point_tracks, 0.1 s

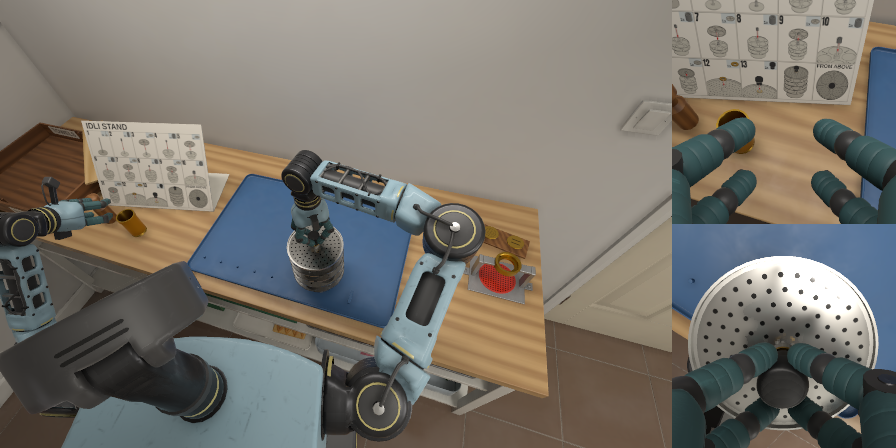R -56 29 820, 4 60 80, 94 -29 17, 5, tips 19 -11 130, 19 10 130, -19 10 130, -19 -11 130. L -617 -40 834, 7 -23 97, 100 3 -6, 34, tips 19 25 131, 19 -25 131, -19 -26 131, -19 26 131. Base. Camera 892, -4 -60 -80
0: (307.7, 204.0, 0.724)
1: (308.1, 236.0, 0.818)
2: (317.5, 233.1, 0.822)
3: (0.019, -0.011, 0.130)
4: (0.019, 0.010, 0.130)
5: (-0.019, 0.010, 0.130)
6: (-0.019, -0.011, 0.130)
10: (53.7, 217.4, 0.718)
11: (106.0, 207.8, 0.832)
12: (86.2, 207.4, 0.836)
13: (0.019, 0.025, 0.131)
14: (0.019, -0.025, 0.131)
15: (-0.019, -0.026, 0.131)
16: (-0.019, 0.026, 0.131)
base: (0.000, 0.000, 0.000)

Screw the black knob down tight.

0: (307.6, 204.1, 0.724)
1: (308.8, 234.2, 0.821)
2: (316.5, 235.2, 0.819)
3: (0.019, -0.004, 0.127)
4: (0.019, 0.001, 0.126)
5: (-0.019, -0.001, 0.125)
6: (-0.019, 0.000, 0.125)
10: (53.8, 217.4, 0.718)
11: (106.1, 207.8, 0.833)
12: (86.2, 207.3, 0.836)
